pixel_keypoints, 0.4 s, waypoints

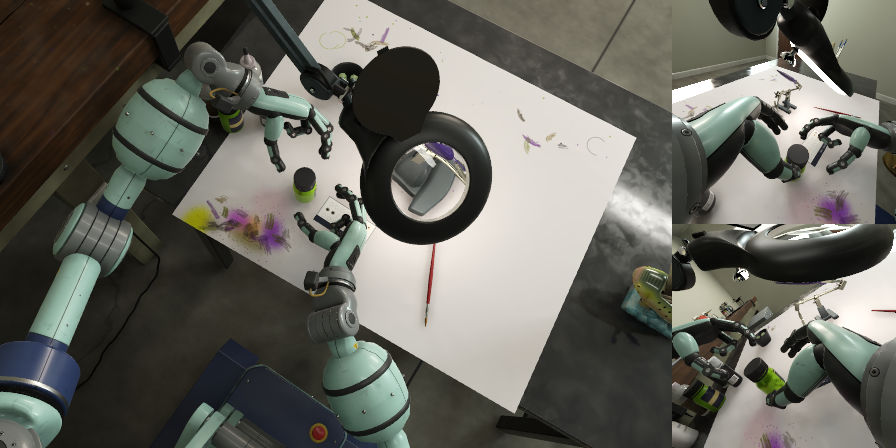R -25 -32 972, -53 -63 56, 83 -52 21, 70, tips 15 4 125, 24 89 126, 6 89 125, -10 40 66. L -58 -114 946, 18 79 59, -93 33 -16, 62, tips 15 -9 124, 24 -85 125, 7 -86 125, -10 -40 67. Camera 973, 5 -30 -95

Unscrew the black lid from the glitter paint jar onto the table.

R514524519457476518496442516t500504500i500497500m500496500r500500500 L452322517448426517487406515t500495500i500502500m500502500r500500500
